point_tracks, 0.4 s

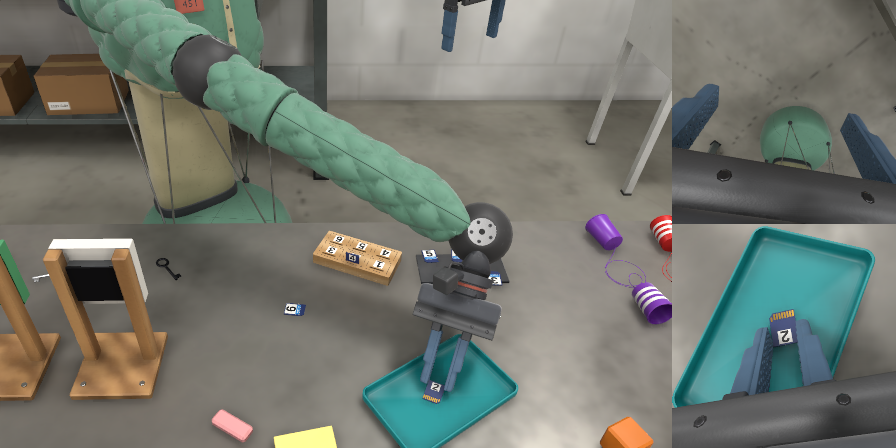R 142 213 788, -28 96 -4, -91 -26 31, 23. L 253 -352 1069, -1 77 63, -81 37 -46, 110. Camera 681, 1 -77 -63
0: (461.3, 293.4, 0.792)
1: (452.4, 382.1, 0.781)
2: (422.5, 371.5, 0.794)
10: (480.7, -31.4, 0.993)
11: (444.7, 43.6, 1.039)
12: (493.0, 28.8, 1.099)

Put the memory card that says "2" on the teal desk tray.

0: (461.5, 293.7, 0.793)
1: (456.4, 383.6, 0.781)
2: (418.9, 370.2, 0.797)
10: (480.6, -31.4, 0.993)
11: (444.7, 43.6, 1.039)
12: (493.0, 28.8, 1.099)
